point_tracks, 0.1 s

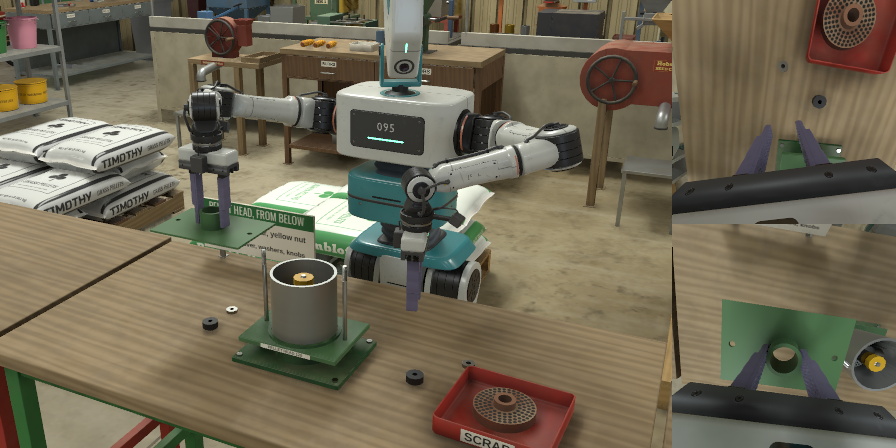R -279 -11 1682, 0 93 37, 90 16 -42, 56. L 166 161 1594, 0 93 37, -21 36 -91, 44. Base. Camera 879, -1 -93 -37
0: (207.9, 167.6, 1.638)
1: (197.8, 215.7, 1.698)
2: (225.5, 221.0, 1.667)
10: (414.5, 246.9, 1.550)
11: (410.7, 305.2, 1.565)
12: (414.1, 291.6, 1.623)
base: (0.000, 0.000, 0.000)

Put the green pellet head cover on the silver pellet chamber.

0: (225.7, 164.4, 1.608)
1: (216.6, 213.9, 1.666)
2: (241.3, 218.5, 1.639)
10: (434.2, 263.7, 1.548)
11: (431.0, 322.0, 1.563)
12: (432.1, 307.7, 1.621)
